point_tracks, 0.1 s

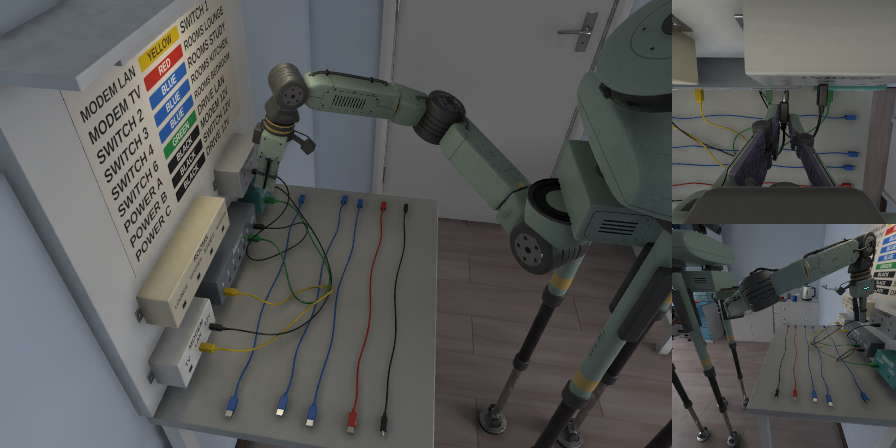R -161 -101 1118, -27 69 67, 16 -66 74, 11. Base. Camera 894, 0 -75 -67
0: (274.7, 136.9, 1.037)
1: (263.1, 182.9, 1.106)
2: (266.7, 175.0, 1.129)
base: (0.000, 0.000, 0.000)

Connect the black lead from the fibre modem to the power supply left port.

0: (274.0, 136.9, 1.037)
1: (263.1, 181.5, 1.110)
2: (265.4, 176.4, 1.125)
